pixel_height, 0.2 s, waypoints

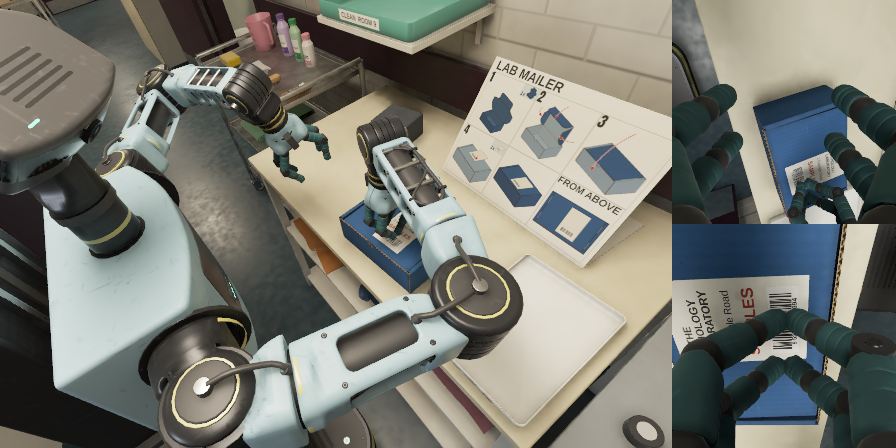R 15 562 488, 0 100 0, -79 0 -62, 0, tips 19 -5 130, 19 8 130, -19 7 131, -19 -7 130. L -144 472 631, 27 94 21, 84 -34 43, 59, tips 19 38 131, 19 -38 131, -19 -38 131, -19 38 131. Base. Camera 673, -13 73 67, 98 17 0

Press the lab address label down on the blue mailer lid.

R389226111500500500500t500502499i500496498m500497499r500503499 L308161201500500500501t500500500i500500500m500500500r500500500 B500500500
